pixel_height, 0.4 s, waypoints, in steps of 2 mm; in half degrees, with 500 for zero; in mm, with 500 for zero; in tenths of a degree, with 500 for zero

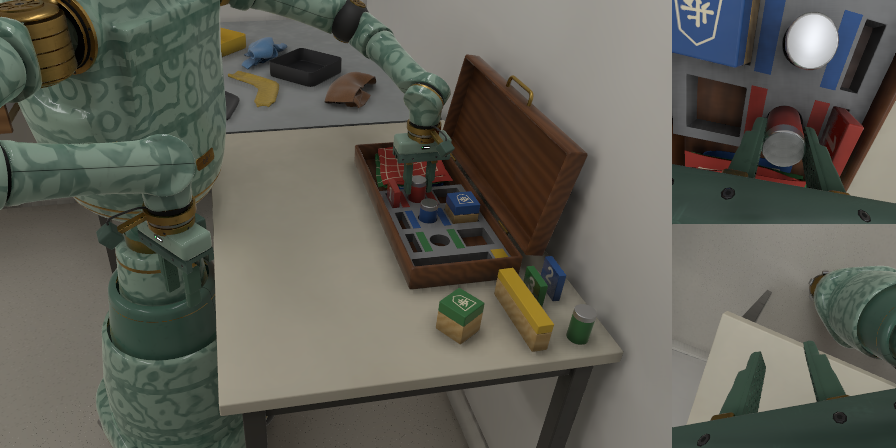R -217 593 697, 0 100 1, -75 -1 66, 40. L 187 678 1149, 0 100 0, -98 0 -19, 35. Base. Camera 1537, 1 56 83, 100 -1 0

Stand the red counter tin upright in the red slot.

R182289472 L417189425500500500490 B500500500
